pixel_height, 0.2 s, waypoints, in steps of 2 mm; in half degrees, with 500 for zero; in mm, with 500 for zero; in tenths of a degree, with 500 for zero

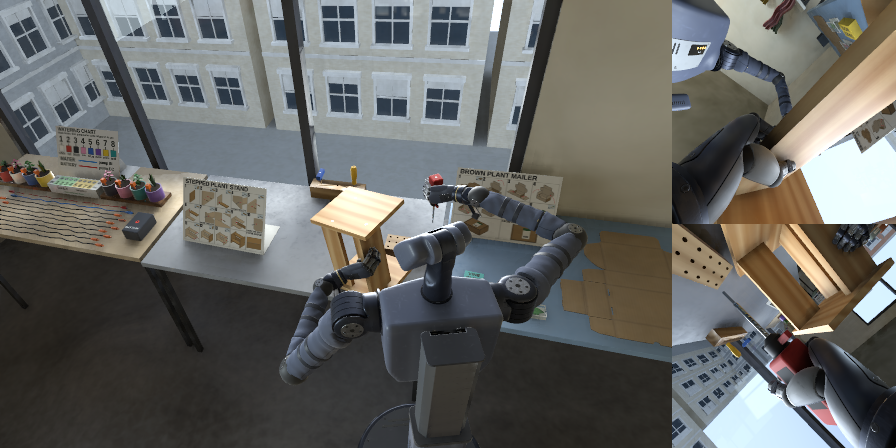R 275 1063 1353, -24 10 96, -92 29 -26, 0, tips 24 34 125, 21 48 113, 5 33 94, -8 31 94, -26 43 104. L 45 1186 1131, 51 -24 83, -81 20 56, 11, tips 15 -32 124, 20 -58 125, 4 -59 125, -13 -58 121, -27 -57 109. Base. Camera 2225, -5 67 74, 100 8 0

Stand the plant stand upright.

R429185582500500500500t497520495i499485491m501493483r502494491l510493495 L372250526498500495489t506448463i499525487m501511496r501506498l500504499 B500500500
